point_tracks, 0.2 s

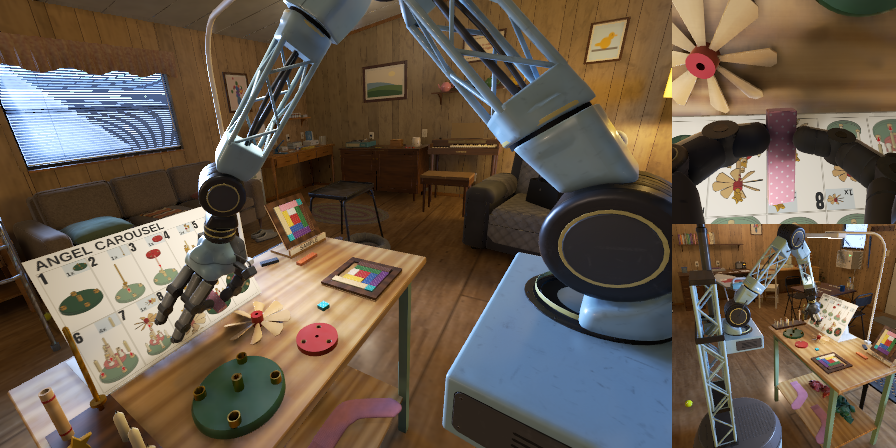R -269 177 685, -21 87 44, -58 25 -78, 18, tips 0 -24 158, 30 106 171, 0 17 160, -30 105 171. Base. Camera 493, -7 -94 -35
0: (217.6, 257.9, 0.632)
1: (222.5, 298.0, 0.699)
2: (207.7, 305.6, 0.670)
3: (0.000, -0.024, 0.158)
4: (0.030, 0.106, 0.171)
5: (0.000, 0.017, 0.160)
6: (-0.030, 0.105, 0.171)
base: (0.000, 0.000, 0.000)

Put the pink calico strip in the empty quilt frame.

0: (227.6, 252.8, 0.641)
1: (226.3, 292.5, 0.706)
2: (216.6, 295.6, 0.690)
3: (0.000, -0.022, 0.157)
5: (0.000, 0.013, 0.158)
